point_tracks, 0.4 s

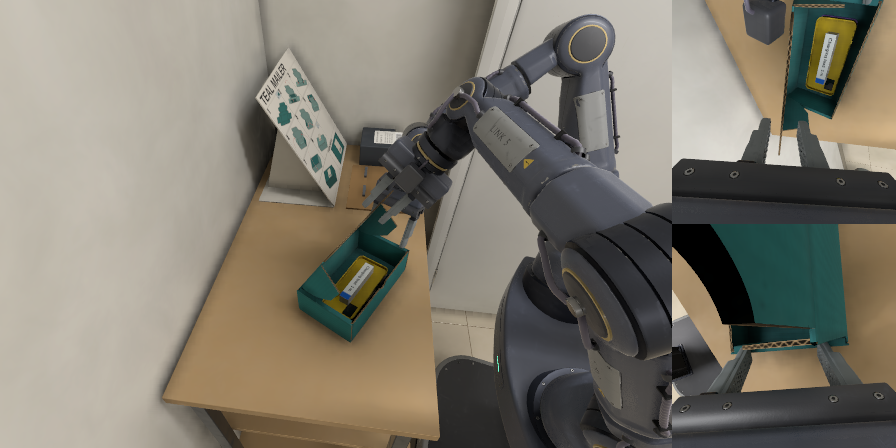R 120 24 833, -23 88 42, -81 -41 42, 75. L 73 -27 627, -57 60 56, 70 71 -3, 30. Base. Camera 680, 0 -72 -70
0: (402.5, 185.8, 0.782)
1: (404.7, 242.1, 0.813)
2: (369.3, 224.8, 0.853)
10: (425.6, 160.2, 0.559)
11: (386.7, 217.8, 0.626)
12: (366.6, 197.7, 0.627)
base: (0.000, 0.000, 0.000)

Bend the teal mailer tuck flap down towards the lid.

0: (402.2, 189.1, 0.788)
1: (404.5, 244.7, 0.820)
2: (369.3, 227.3, 0.859)
10: (418.2, 165.4, 0.572)
11: (381.6, 221.6, 0.639)
12: (361.7, 202.0, 0.641)
base: (0.000, 0.000, 0.001)
